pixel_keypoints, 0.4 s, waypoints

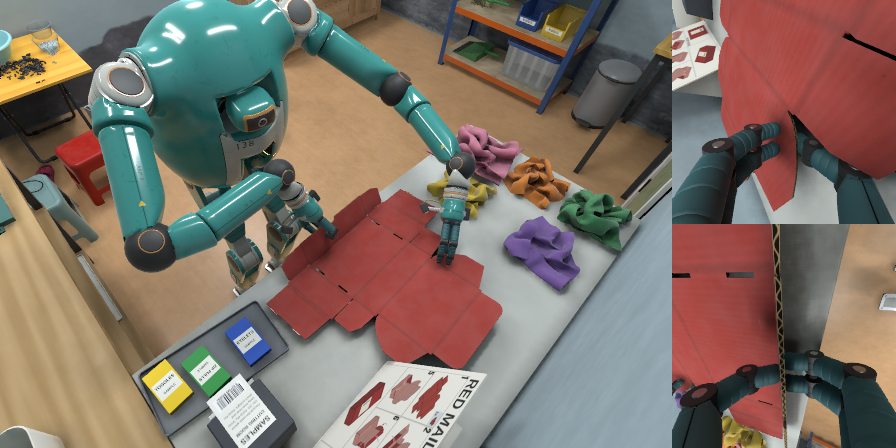R -24 30 1013, 44 60 67, -69 -25 68, 0, tips 0 -11 129, 12 5 130, -12 5 131. L 274 85 971, -18 98 1, 17 2 98, 9, tips 0 15 145, 12 -11 146, -12 -11 146. Base. Camera 1633, 2 -61 -79

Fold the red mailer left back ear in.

R468473500494518497487514503t500495500i500504500m500504500 L615479500606548496607549504t500499500i500500500m500501500
